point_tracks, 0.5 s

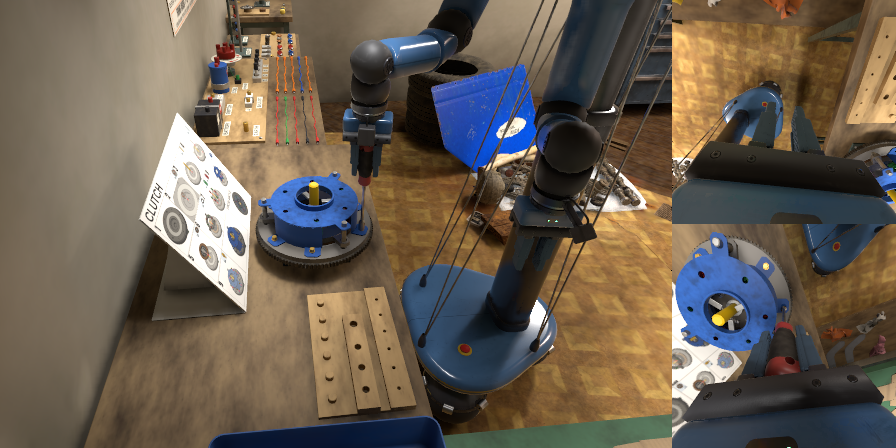R 62 -117 948, -1 78 63, 99 9 -9, 33. L 339 65 792, -2 79 61, -100 -5 2, 24. Base. Camera 742, 1 -78 -63
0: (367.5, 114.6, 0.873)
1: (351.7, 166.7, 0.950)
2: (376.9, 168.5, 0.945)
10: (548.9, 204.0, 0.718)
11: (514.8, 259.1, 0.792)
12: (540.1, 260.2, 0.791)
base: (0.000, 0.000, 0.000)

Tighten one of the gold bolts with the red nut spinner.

0: (367.4, 114.6, 0.874)
1: (362.5, 165.1, 0.956)
2: (365.5, 170.0, 0.941)
10: (548.8, 204.0, 0.718)
11: (514.7, 259.1, 0.792)
12: (540.0, 260.2, 0.791)
